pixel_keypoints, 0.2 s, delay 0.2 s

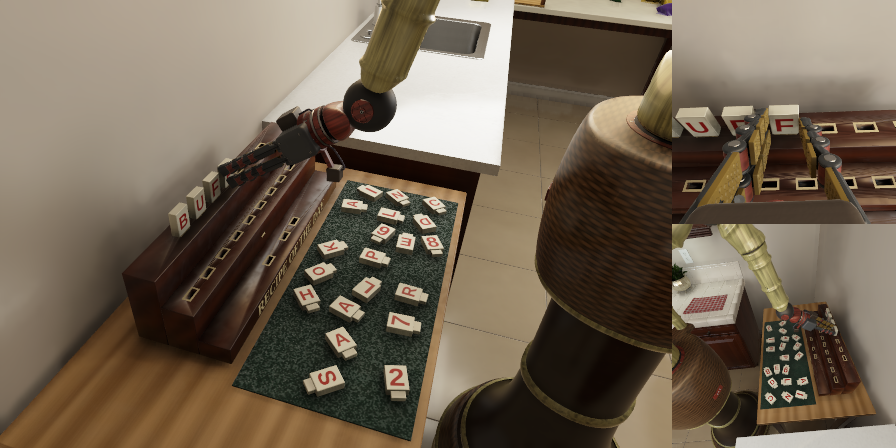R -175 -102 903, -82 29 49, 28 -55 79, 32. Camera 645, 5 -80 -60

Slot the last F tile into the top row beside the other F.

R454378501394429494411403507
